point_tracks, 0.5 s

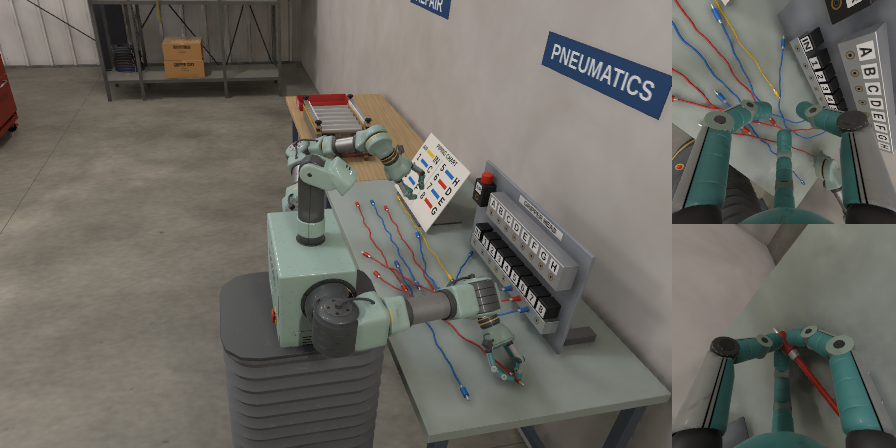R 501 424 1422, 39 90 -21, -36 36 86, 9, tips 0 -10 142, 13 4 144, -13 4 144. L 262 -111 1697, 58 63 53, 79 -58 -17, 31, tips 0 24 147, 20 -12 147, -20 -11 146. Base. Camera 1112, 4 -85 -52
0: (494.8, 334.3, 1.447)
1: (518.0, 374.2, 1.409)
2: (511.0, 375.3, 1.434)
3: (0.000, -0.010, 0.142)
4: (0.013, 0.004, 0.144)
5: (-0.013, 0.004, 0.144)
10: (395.2, 164.9, 1.634)
11: (419.9, 185.0, 1.693)
12: (407.4, 194.1, 1.701)
13: (0.000, 0.024, 0.147)
14: (0.020, -0.012, 0.147)
15: (-0.020, -0.011, 0.146)
base: (0.000, 0.000, 0.000)

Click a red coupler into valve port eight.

0: (496.9, 326.6, 1.432)
1: (519.1, 367.0, 1.397)
2: (514.3, 367.8, 1.415)
3: (0.000, -0.006, 0.140)
4: (-0.003, 0.000, 0.136)
5: (0.002, 0.000, 0.136)
10: (395.1, 164.9, 1.634)
11: (419.9, 185.0, 1.692)
12: (407.3, 194.1, 1.701)
14: (0.021, -0.012, 0.147)
15: (-0.021, -0.012, 0.146)
base: (0.000, 0.000, -0.001)
